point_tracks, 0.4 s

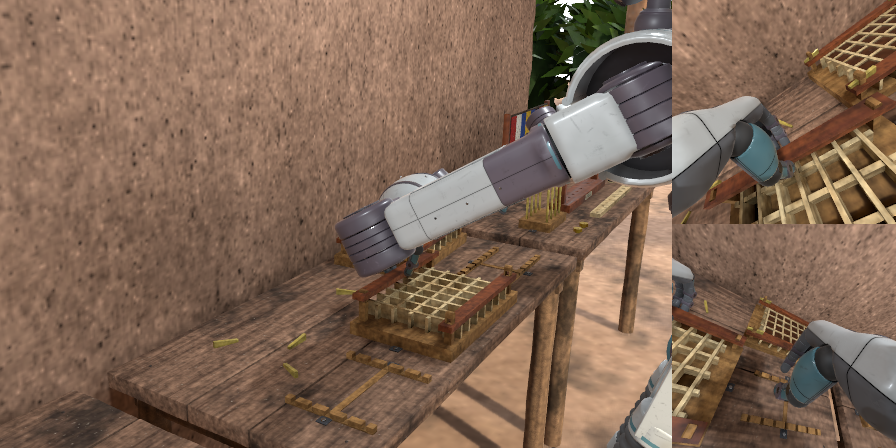R 427 -49 1943, -1 95 30, -71 -22 67, 10, tips 21 37 153, 23 80 155, 8 55 93. L 159 110 1829, -1 95 31, 83 18 -53, 26, tips 21 -34 153, 29 -80 154, 6 -81 154. Base. Camera 754, 0 -95 -30
0: (498.4, 160.8, 1.907)
1: (499.8, 205.9, 1.933)
2: (490.1, 203.6, 1.953)
3: (0.021, 0.037, 0.153)
4: (0.023, 0.080, 0.155)
5: (0.008, 0.055, 0.093)
10: (400.3, 221.3, 1.792)
11: (406.4, 268.7, 1.817)
12: (390.3, 264.7, 1.841)
13: (0.021, -0.034, 0.153)
14: (0.029, -0.080, 0.154)
15: (0.006, -0.081, 0.154)
base: (0.000, 0.000, 0.000)

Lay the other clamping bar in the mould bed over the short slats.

0: (498.4, 160.8, 1.907)
1: (499.7, 205.9, 1.933)
2: (490.1, 203.6, 1.953)
3: (0.021, 0.036, 0.154)
4: (0.024, 0.079, 0.154)
10: (400.3, 229.1, 1.798)
11: (403.5, 275.6, 1.827)
12: (392.5, 272.8, 1.843)
13: (0.023, -0.055, 0.147)
14: (0.029, -0.066, 0.150)
15: (0.006, -0.074, 0.152)
